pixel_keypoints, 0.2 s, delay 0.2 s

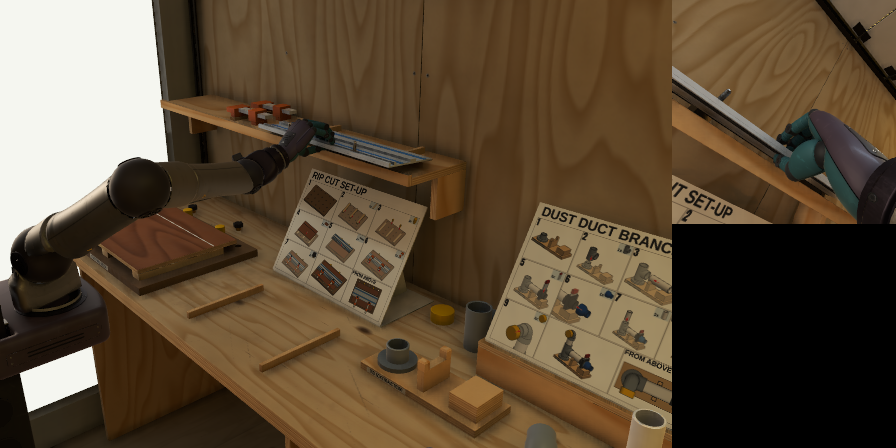R -30 -195 1592, 72 10 69, 23 -97 -11, 1, tips 16 35 123, 24 52 125, 4 51 124, -12 55 120, -27 50 109. Base. Camera 811, -1 -93 -37

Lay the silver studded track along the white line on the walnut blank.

R443364493483367490484357490t503529487i495483491m501494496r500499500l500499500 B500500500
